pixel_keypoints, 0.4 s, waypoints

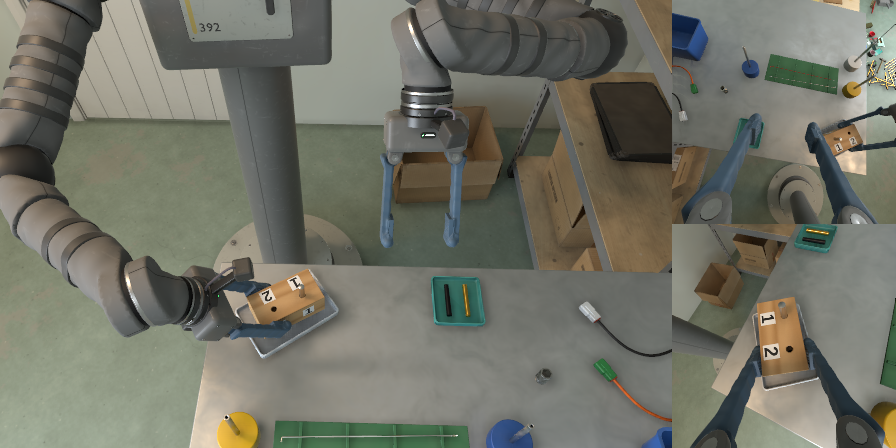R -107 138 832, 53 20 82, 48 73 -49, 59. L 113 13 702, 1 93 38, -100 1 0, 70. Camera 819, 0 -56 -83

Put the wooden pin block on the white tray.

R380621517425606510441654519 L586383500
